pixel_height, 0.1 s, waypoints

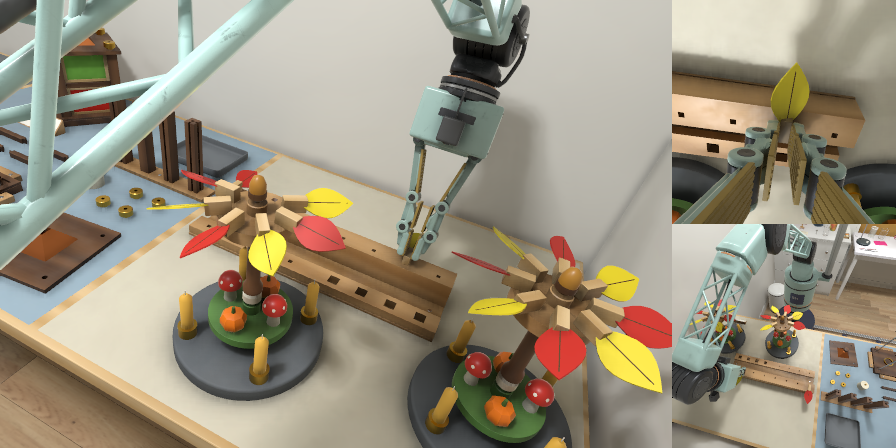R 192 425 569, -16 93 -34, 91 0 -42, 11. Camera 512, 9 58 81, 99 -15 0

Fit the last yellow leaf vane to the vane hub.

R413238095500501500489
